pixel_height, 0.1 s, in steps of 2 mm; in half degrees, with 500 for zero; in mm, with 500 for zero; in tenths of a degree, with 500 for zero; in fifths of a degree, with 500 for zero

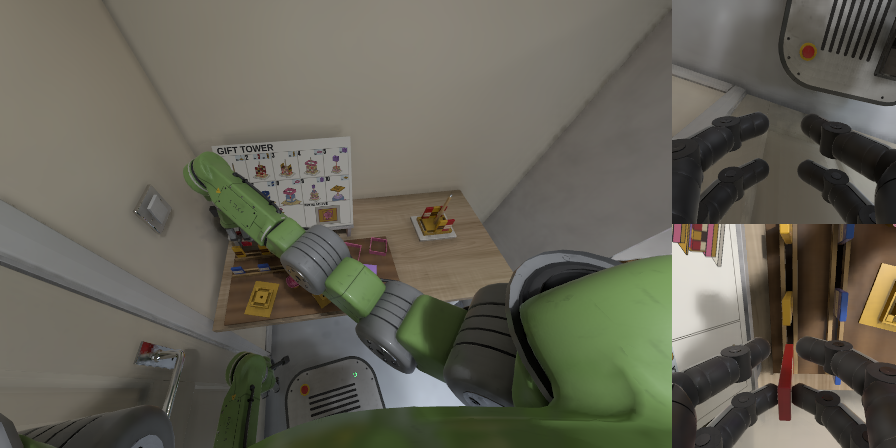R -279 578 398, -1 100 7, 12 8 -99, 16, tips 18 -16 147, 18 16 147, -18 11 146, -18 -10 146. L -223 920 40, 0 100 0, 43 0 -90, 21, tips 18 18 146, 18 -18 147, -18 -18 147, -18 18 147. Base. Head -14 53. Camera 1598, 0 80 60, 100 0 0

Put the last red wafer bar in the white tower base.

R248231511500503500501t500500500i500500500m500492496r500508497 L269375339500500500501t500500500i500500500m500500500r500500500 B500500500
